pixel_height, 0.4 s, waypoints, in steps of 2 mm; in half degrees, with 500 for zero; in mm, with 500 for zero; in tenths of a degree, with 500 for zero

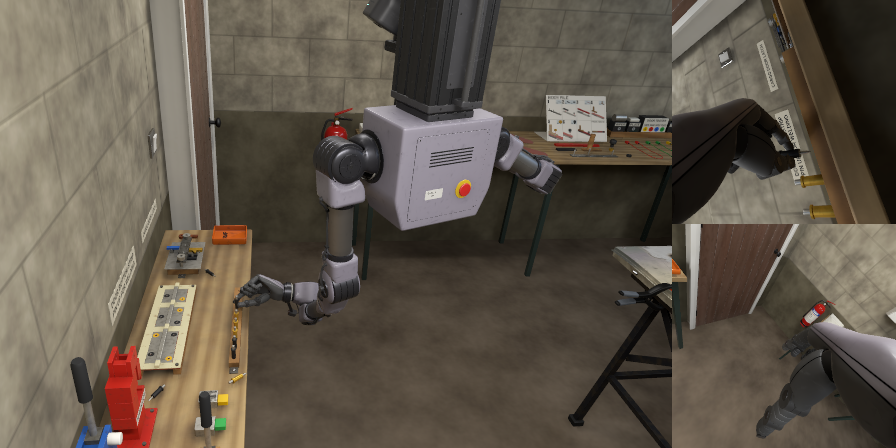R 387 676 1807, 0 100 0, -47 0 89, 96, tips 15 -12 123, 26 105 124, 5 106 125, -16 106 122, -40 102 103. L -245 981 1328, -73 10 -68, 67 31 -68, 0, tips 14 -36 125, 21 -56 126, 5 -45 63, -12 -42 56, -28 -40 51. Base. Camera 1892, 3 46 89, 100 -5 0

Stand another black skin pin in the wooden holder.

R431162608 L238302454503500503500t502490497i499508496m500500500r500500500l500500500 B500500500
